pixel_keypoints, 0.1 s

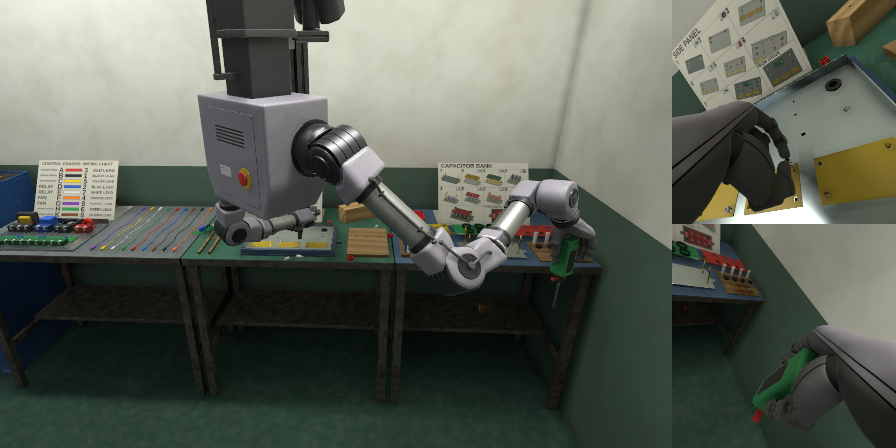R 598 87 1120, 1 91 40, 86 -21 46, 35, tips 17 21 124, 23 71 126, 5 71 125, -13 68 121, -32 65 109. L -154 55 1792, 2 90 44, 23 43 -87, 0, tips 15 -36 108, 21 -53 110, 5 -44 67, -12 -41 60, -27 -39 54. Base. Camera 1599, -1 -92 -40

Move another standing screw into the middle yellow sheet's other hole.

R734484500719550503728545497t505544481i498475491m500485495r501492497l500500500 L459482490461525487460519493t501498499i500502498m500500500r500500500l500500500 B500500500
